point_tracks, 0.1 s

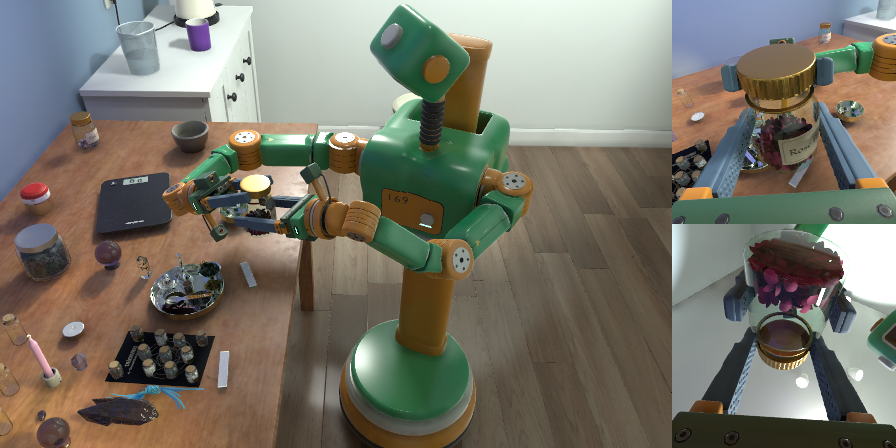R -141 -61 961, 75 -5 -65, 54 -53 66, 51. L -148 -23 997, -83 -9 56, 51 -54 67, 60. Camera 812, -1 -78 -63
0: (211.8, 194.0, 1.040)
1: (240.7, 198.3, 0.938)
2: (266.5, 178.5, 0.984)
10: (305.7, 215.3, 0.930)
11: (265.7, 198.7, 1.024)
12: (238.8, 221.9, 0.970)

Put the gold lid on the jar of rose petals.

0: (213.3, 197.1, 1.042)
1: (242.9, 198.1, 0.942)
2: (265.2, 181.1, 0.982)
10: (305.6, 215.3, 0.930)
11: (264.1, 200.0, 1.020)
12: (240.5, 220.4, 0.973)
